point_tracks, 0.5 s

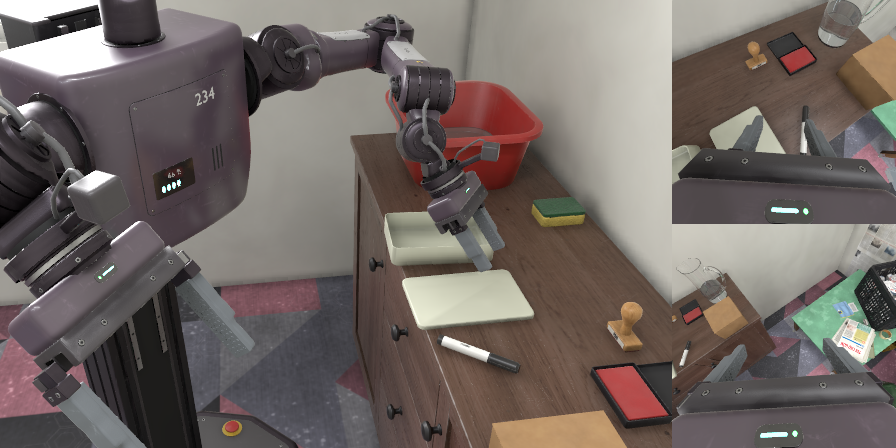R -105 124 472, 63 76 17, -42 51 -75, 110. L 241 45 1020, 54 83 15, -48 45 -75, 59. Camera 743, 0 -84 -54
0: (77.1, 269.2, 0.452)
1: (238.8, 335.9, 0.521)
2: (132.6, 463.4, 0.423)
10: (449.2, 187.6, 1.003)
11: (480.5, 263.9, 0.990)
12: (495.8, 239.7, 1.050)

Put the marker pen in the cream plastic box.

0: (76.2, 269.8, 0.452)
1: (238.3, 336.4, 0.520)
2: (131.9, 464.1, 0.423)
10: (416.3, 244.2, 1.012)
11: (453.1, 317.4, 0.995)
12: (470.3, 292.1, 1.047)
